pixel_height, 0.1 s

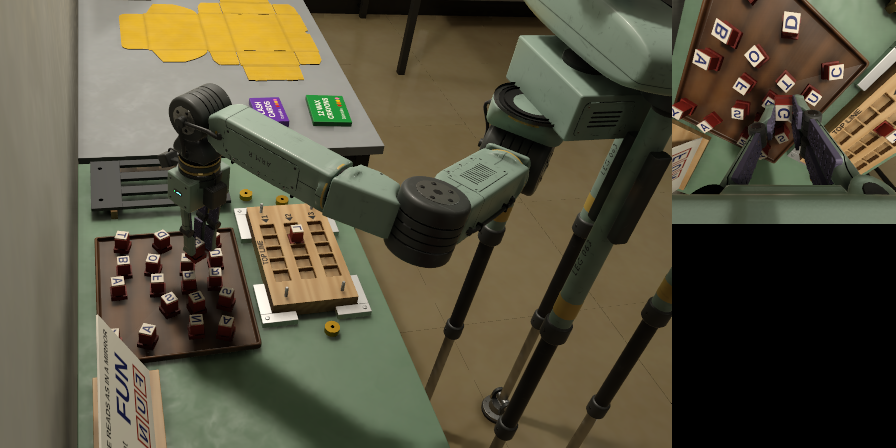R -125 782 866, -1 100 -1, 64 2 77, 20. Base. Camera 879, 9 63 77, 99 -14 0

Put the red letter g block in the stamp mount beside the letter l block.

R225225097501526499492 B500500500
